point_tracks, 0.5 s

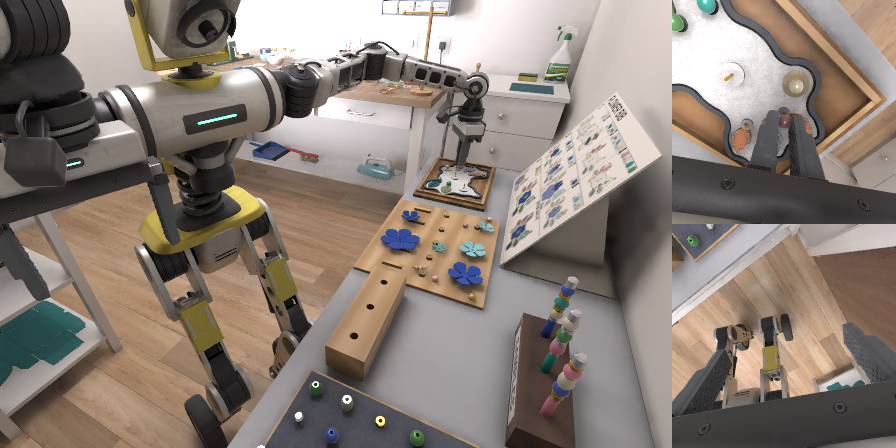R -226 32 349, 0 83 55, -73 38 -57, 110. L 367 -187 1024, 0 84 55, -2 -55 84, 12. Base. Camera 457, 0 -83 -56
0: (55.7, 139.1, 0.282)
1: (173.8, 229.4, 0.385)
2: (29.7, 286.1, 0.312)
10: (468.2, 118.5, 0.958)
11: (458.0, 157.2, 1.037)
12: (461.5, 161.5, 1.011)
base: (0.000, 0.000, 0.000)

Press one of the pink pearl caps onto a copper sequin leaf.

10: (467.9, 120.9, 0.961)
11: (458.3, 160.1, 1.035)
12: (460.5, 162.9, 1.018)
